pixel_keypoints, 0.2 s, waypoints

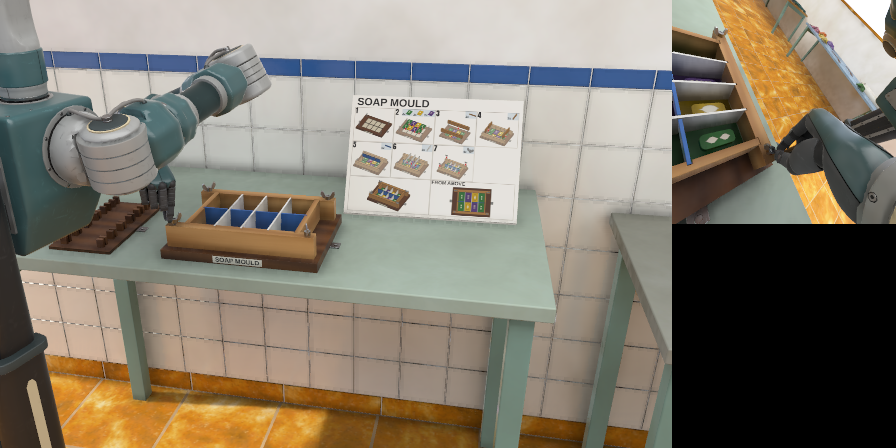R -361 -18 1426, 5 94 35, 47 29 -83, 0, tips 15 40 124, 16 52 126, 7 45 62, -10 43 56, -22 42 51. Base. Camera 669, -1 -91 -42

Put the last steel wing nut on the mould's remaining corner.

R325406501331484501333488500t504524489i505476487m500499500r500500500l501499501 B500500500
